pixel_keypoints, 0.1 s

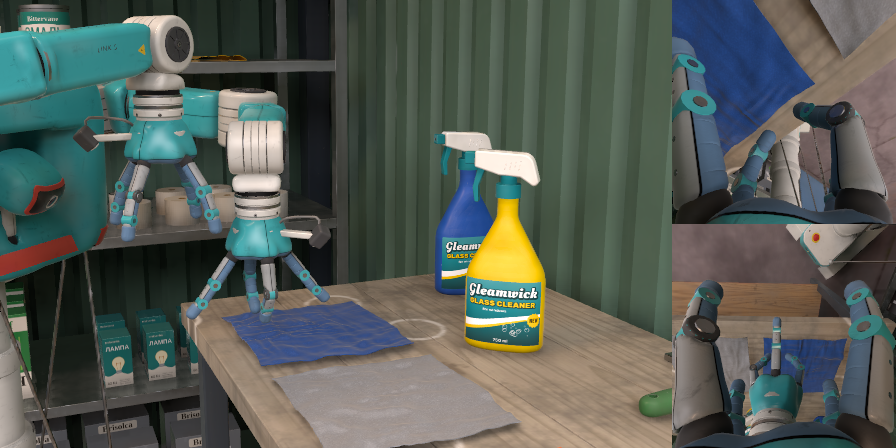R -214 -4 1015, 1 98 21, 38 -19 90, 126, tips 0 -73 123, 72 0 123, 0 72 123, -72 0 123. L -100 112 1074, 0 98 22, 38 20 -90, 28, tips 0 21 123, 90 0 114, 0 -21 123, -90 0 114. Camera 1278, -1 -98 -21

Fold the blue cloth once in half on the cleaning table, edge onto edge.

R324349500293511500360478500 L427504483436648480423630485t500500500i503500497m500500500r497500497
